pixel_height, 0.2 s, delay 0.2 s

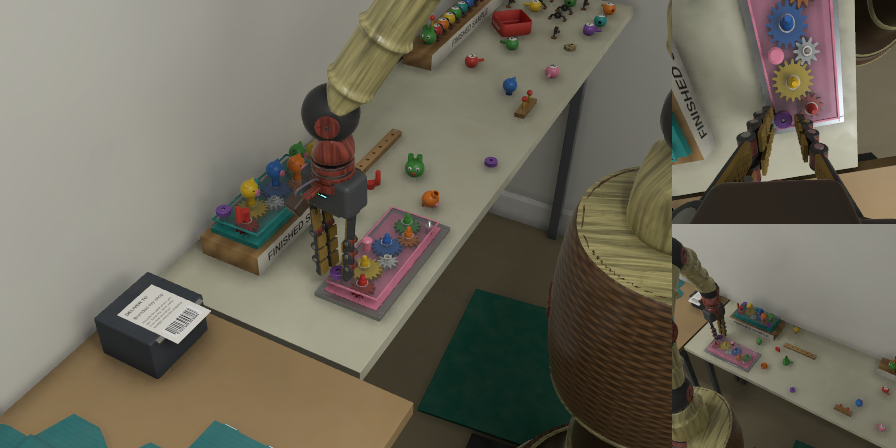R -18 876 1004, 1 100 0, 77 -1 -64, 29. Base. Camera 931, -1 62 78, 100 2 0

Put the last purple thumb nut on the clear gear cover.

R336261058 B500500500
